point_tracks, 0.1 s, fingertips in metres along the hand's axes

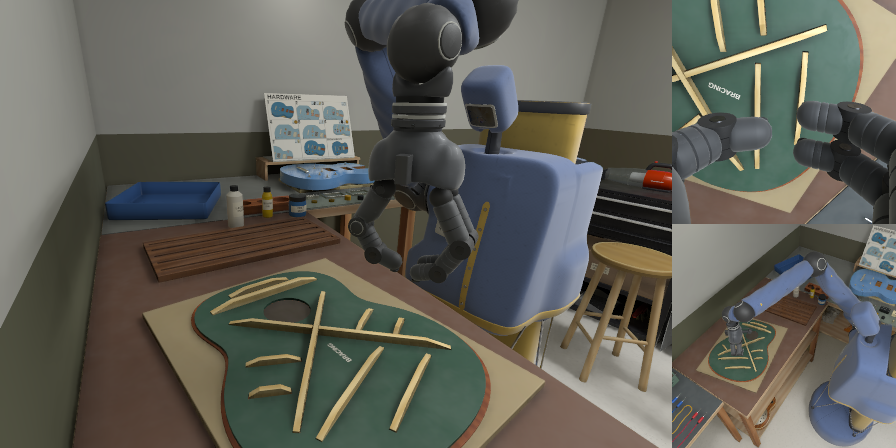R 92 60 479, 0 95 31, 88 15 -45, 16, tips 0 -20 158, 15 18 160, -15 18 160. Base. Camera 377, 3 -94 -33
0: (413.0, 177.4, 0.442)
1: (393.1, 267.1, 0.487)
2: (420.3, 273.0, 0.471)
3 thumb: (0.000, -0.020, 0.158)
4 index: (0.015, 0.018, 0.160)
5 middle: (-0.015, 0.018, 0.160)
base: (0.000, 0.000, 0.000)

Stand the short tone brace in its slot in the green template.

0: (412.4, 173.2, 0.441)
1: (392.5, 263.1, 0.487)
2: (419.5, 268.8, 0.471)
3 thumb: (0.000, -0.021, 0.158)
